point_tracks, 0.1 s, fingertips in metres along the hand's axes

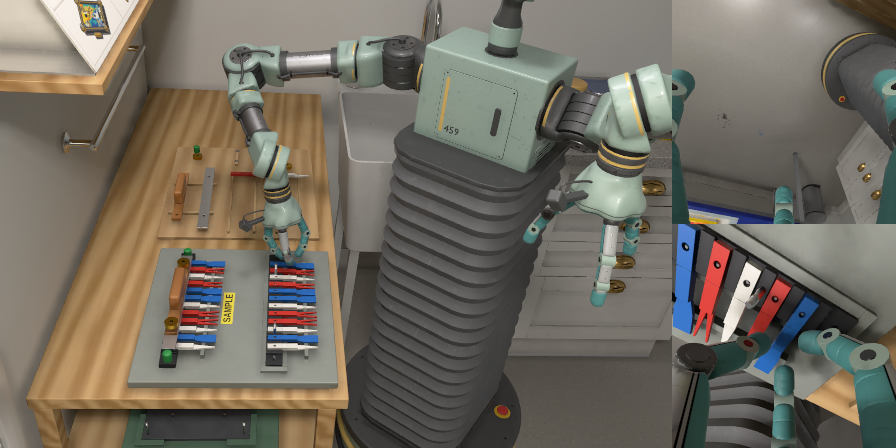R -107 71 1566, 13 87 48, -3 -48 88, 26, tips 0 -21 147, 19 11 147, -18 10 146. L 350 48 953, -7 82 57, -81 -38 45, 142, tips 0 82 147, 71 -41 147, -71 -41 147. Base. Camera 1818, 7 -82 -57
0: (279.7, 208.3, 1.508)
1: (288.4, 259.3, 1.546)
2: (289.0, 248.8, 1.586)
3 thumb: (0.000, -0.021, 0.147)
4 index: (0.019, 0.011, 0.147)
5 middle: (-0.018, 0.010, 0.146)
10: (610.8, 184.4, 0.885)
11: (530.7, 234.6, 0.990)
12: (643.4, 281.6, 0.917)
13 thumb: (0.000, 0.082, 0.147)
14 index: (0.071, -0.041, 0.147)
15 middle: (-0.071, -0.041, 0.147)
base: (0.000, 0.000, 0.000)

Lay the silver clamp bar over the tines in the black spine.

0: (280.1, 200.4, 1.496)
1: (288.8, 252.0, 1.534)
2: (289.5, 241.7, 1.574)
4 index: (0.018, 0.010, 0.147)
5 middle: (-0.018, 0.011, 0.147)
10: (611.0, 184.2, 0.885)
11: (530.9, 234.5, 0.990)
12: (643.6, 281.5, 0.917)
